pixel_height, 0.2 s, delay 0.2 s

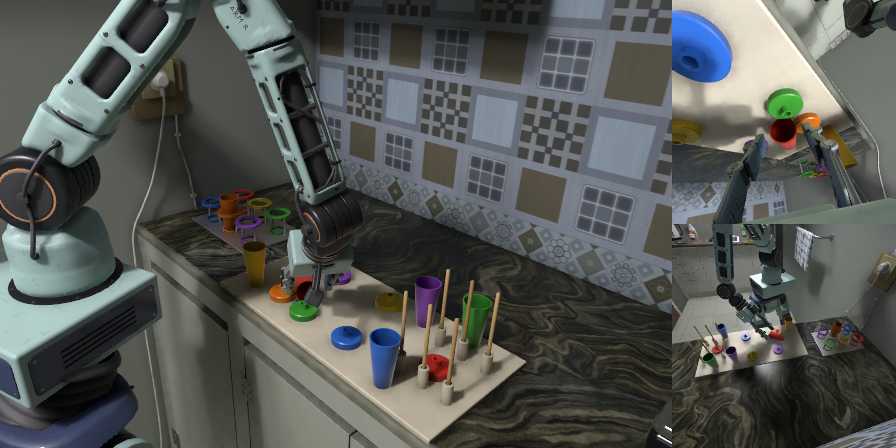R -42 505 840, -14 76 63, -98 -1 -22, 63. Base. Camera 560, 1 42 91, 100 -2 0

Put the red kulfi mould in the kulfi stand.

R308287045500500500500 B500500500
